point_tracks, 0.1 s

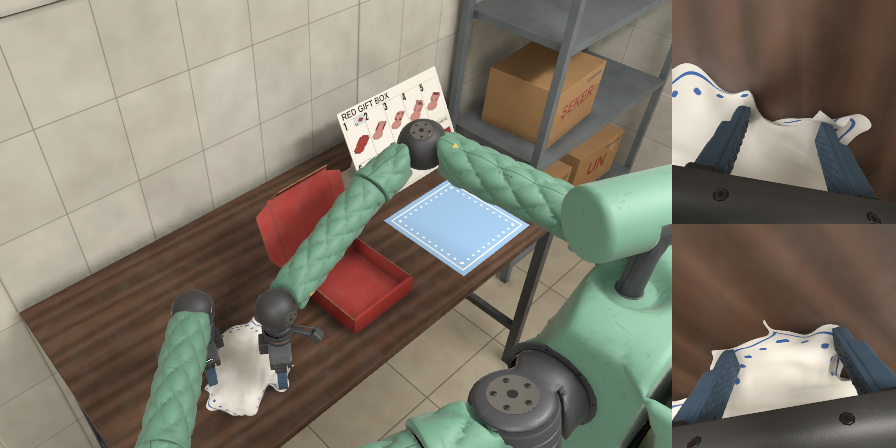R -125 331 1417, 0 74 68, 13 67 -73, 82. L -294 333 1407, 0 74 67, -45 -60 66, 58. Base. Camera 1214, 0 -74 -68
0: (277.7, 334.4, 1.336)
1: (279.6, 348.3, 1.454)
2: (282.3, 385.5, 1.379)
10: (198.9, 336.1, 1.326)
11: (201.7, 355.7, 1.433)
12: (212.4, 381.5, 1.381)
base: (0.000, 0.000, 0.000)

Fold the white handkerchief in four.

0: (277.8, 336.9, 1.342)
1: (279.8, 350.6, 1.460)
2: (282.5, 387.8, 1.385)
10: (194.5, 338.1, 1.323)
11: (197.7, 357.6, 1.430)
12: (208.2, 383.5, 1.378)
